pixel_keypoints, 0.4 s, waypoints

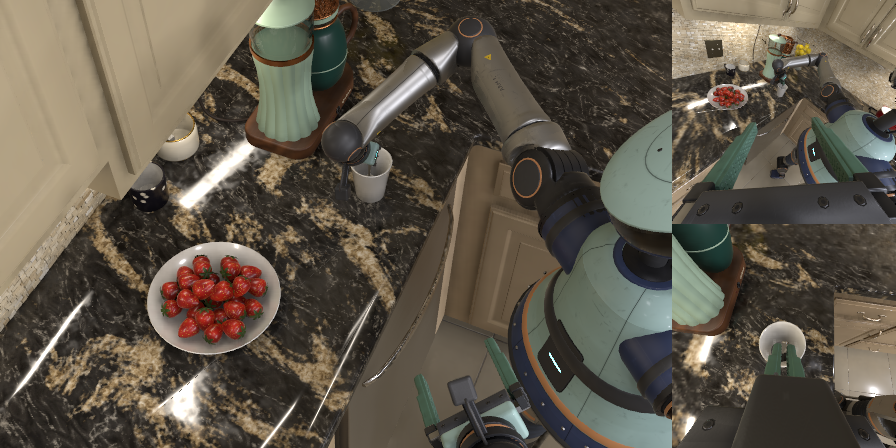R 61 -128 1707, 23 4 97, 93 28 -23, 7. L 139 165 1026, -9 -40 91, 87 -48 -12, 80. Camera 2330, -2 -61 -80

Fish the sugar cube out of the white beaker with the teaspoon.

R525359507529385506540388507
